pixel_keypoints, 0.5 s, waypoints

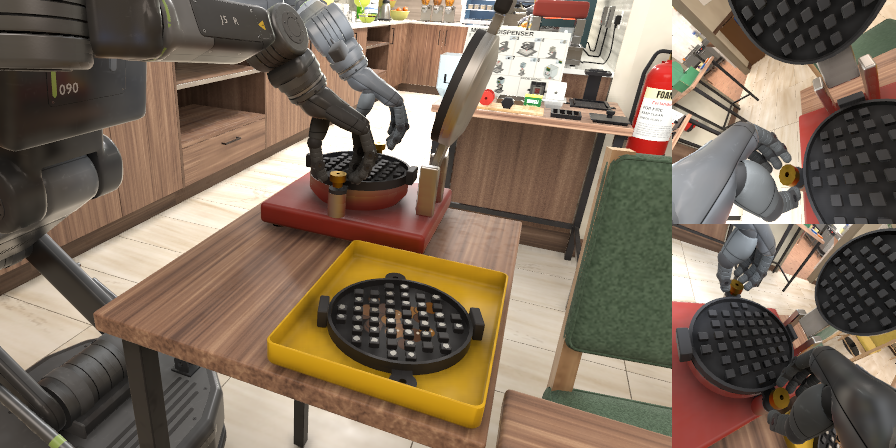R 2 -80 771, -5 91 41, 95 -7 29, 30, tips 15 24 124, 21 69 125, 4 69 125, -12 70 122, -28 73 109. L 83 -158 947, -4 91 41, -100 -4 -1, 31, tips 15 -23 124, 22 -70 125, 3 -70 125, -13 -70 122, -28 -72 109. Base. Camera 1116, 5 -91 -42

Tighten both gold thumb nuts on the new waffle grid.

R506306498495427487507417511t500505500i500495500m500495500r500494500l501494500 L547280500534379486549374515t500496500i499504500m501504500r500507500l500505500 B500500500
